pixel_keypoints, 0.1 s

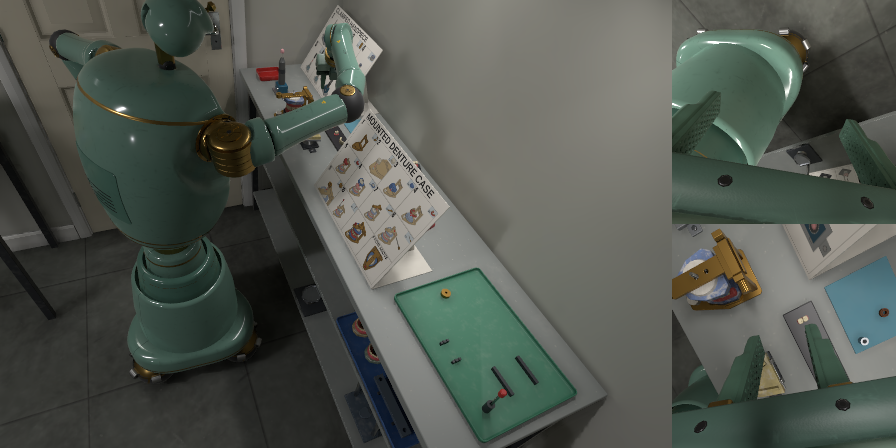R -20 -475 1411, -14 35 93, 99 -4 16, 39. L -713 -163 1550, 3 83 55, 43 -51 75, 110. Base. Camera 1744, 11 -68 -72

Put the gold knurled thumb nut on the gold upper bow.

R508244466498285472519288463 L301389500 B500500500
